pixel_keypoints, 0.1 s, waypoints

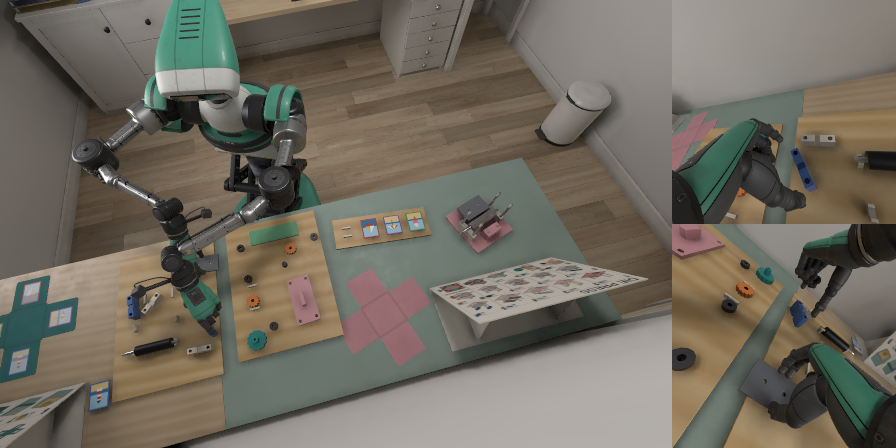R -448 132 1059, 3 43 90, 17 89 -43, 43, tips 15 17 124, 23 74 125, 6 75 125, -10 41 63, -22 39 57. L -381 274 921, -14 57 81, -68 -65 34, 57, tips 15 2 124, 15 -96 125, 6 -43 74, -10 -40 66, -21 -39 60. Base. Camera 1021, -4 -43 -90

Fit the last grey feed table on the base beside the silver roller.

R354538504370542505371572501t500499500i501503500m500502500r500500500l500501501 L359618499360624501376657498t500500500i500499500m500500500r500500500l500500500 B500499500
